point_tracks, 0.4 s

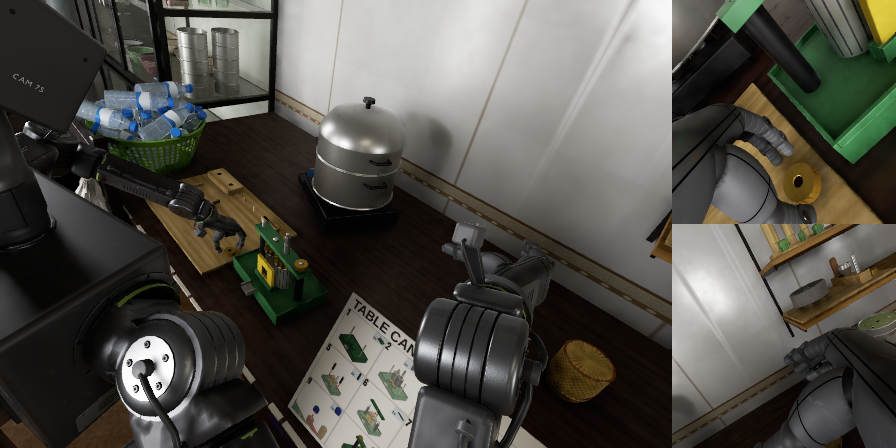R 187 30 436, -6 -30 95, 100 0 6, 81, tips 13 -10 103, 18 89 104, 3 90 105, -11 90 102, -24 88 86. L -309 67 1039, -14 79 60, -84 23 -50, 43, tips 13 -11 104, 20 -67 105, 6 -68 105, -8 -34 56, -18 -33 50. Base. Camera 752, 14 -79 -59
0: (551.5, 297.3, 0.322)
1: (448.7, 248.1, 0.433)
2: (529.0, 248.0, 0.439)
3: (0.013, -0.010, 0.103)
4: (0.018, 0.089, 0.104)
5: (0.003, 0.090, 0.105)
6: (-0.011, 0.090, 0.102)
7: (-0.024, 0.088, 0.086)
10: (226.8, 212.6, 0.968)
11: (217.5, 249.0, 1.023)
12: (239.0, 243.3, 1.055)
13: (0.013, -0.011, 0.104)
14: (0.020, -0.067, 0.105)
15: (0.006, -0.068, 0.105)
16: (-0.008, -0.034, 0.056)
17: (-0.018, -0.033, 0.050)
base: (0.000, 0.000, 0.000)

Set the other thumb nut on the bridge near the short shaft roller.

0: (551.4, 297.4, 0.322)
1: (448.6, 248.2, 0.433)
2: (529.0, 248.0, 0.439)
10: (226.8, 217.1, 0.975)
11: (217.5, 253.0, 1.031)
12: (239.0, 247.1, 1.063)
14: (0.020, -0.068, 0.105)
